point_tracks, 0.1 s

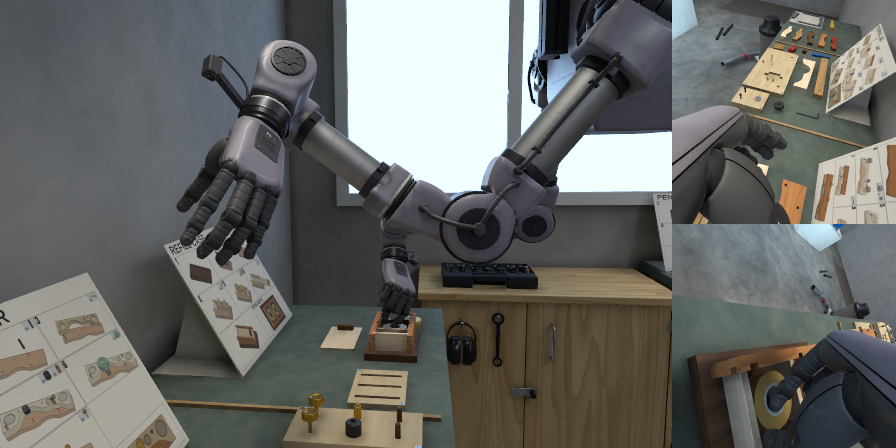R 126 224 1300, -38 93 3, 39 19 -90, 8, tips 14 29 124, 22 60 125, 5 45 63, -12 43 56, -28 41 51. L -161 -4 618, -62 78 7, -35 -36 86, 96, tips 15 12 123, 26 -105 124, 5 -106 125, -16 -106 122, -40 -102 103. Base. Camera 439, -2 -99 -13
0: (408.4, 271.5, 1.296)
1: (386.0, 316.8, 1.312)
2: (391.8, 321.0, 1.287)
3: (0.014, 0.029, 0.124)
4: (0.022, 0.060, 0.125)
5: (0.005, 0.045, 0.063)
6: (-0.012, 0.043, 0.056)
7: (-0.028, 0.041, 0.051)
10: (257.1, 134.7, 0.610)
11: (184.5, 202.7, 0.668)
12: (198.0, 239.8, 0.568)
13: (0.015, 0.012, 0.123)
14: (0.026, -0.105, 0.124)
15: (0.005, -0.106, 0.125)
16: (-0.016, -0.106, 0.122)
17: (-0.040, -0.102, 0.103)
base: (0.000, 0.000, 0.000)

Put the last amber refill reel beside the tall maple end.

0: (408.8, 261.3, 1.296)
1: (386.4, 306.6, 1.313)
2: (392.2, 310.6, 1.287)
4: (0.022, 0.059, 0.125)
10: (257.1, 134.9, 0.610)
11: (184.6, 202.9, 0.668)
12: (198.1, 240.0, 0.568)
